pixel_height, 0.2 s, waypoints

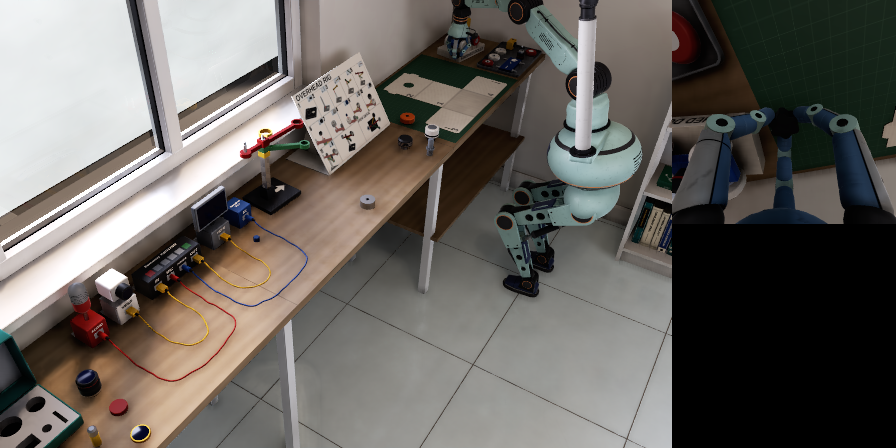R 530 1247 2729, 0 100 1, -99 0 -17, 25, tips 0 -21 145, 19 9 145, -17 11 146. Base. Camera 1309, 0 63 78, 100 0 0

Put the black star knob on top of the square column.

R454047105500467499485t500523487i470484479m531482478 B500500500
